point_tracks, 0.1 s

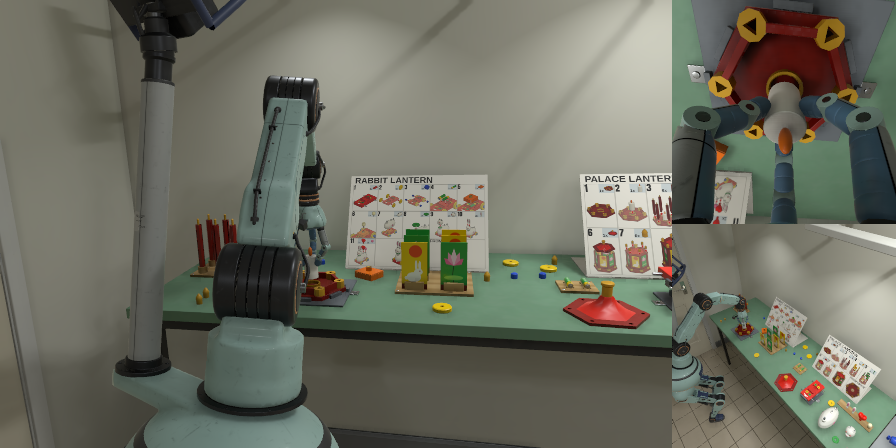R -66 95 1370, 4 98 21, -80 -9 59, 30, tips 0 -22 146, 20 12 146, -20 12 146. Base. Camera 1274, -4 -98 -21
0: (307.6, 214.5, 1.345)
1: (317.3, 260.2, 1.355)
2: (302.8, 257.8, 1.384)
3: (0.000, -0.022, 0.146)
4: (0.020, 0.012, 0.146)
5: (-0.020, 0.012, 0.146)
base: (0.000, 0.000, 0.000)

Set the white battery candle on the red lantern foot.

0: (307.4, 216.5, 1.346)
1: (314.9, 261.8, 1.360)
2: (304.6, 260.0, 1.381)
3: (0.000, -0.007, 0.139)
4: (0.001, 0.001, 0.136)
5: (-0.001, 0.001, 0.135)
